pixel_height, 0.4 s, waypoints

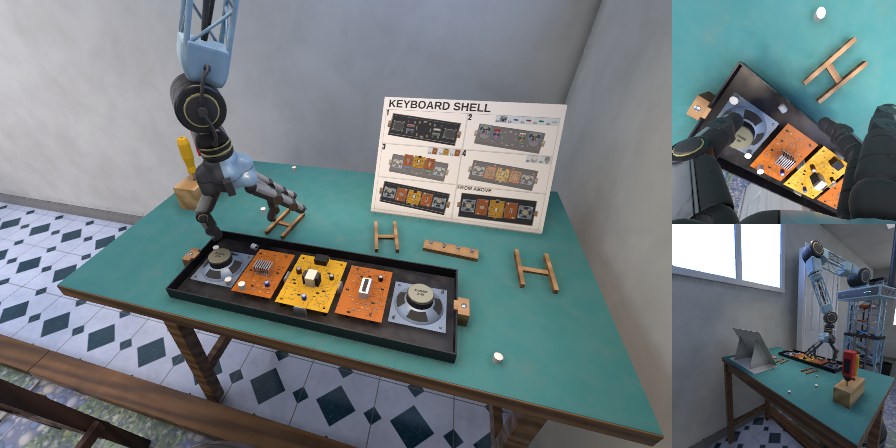R -222 436 603, 6 99 11, 93 -10 35, 103, tips 0 -69 176, 30 120 161, 0 58 178, -30 125 157. Base. Camera 523, -2 60 80, 100 4 0

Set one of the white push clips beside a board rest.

R247226074508527495470t500514500i500504496m500481490r500500500 B500500500
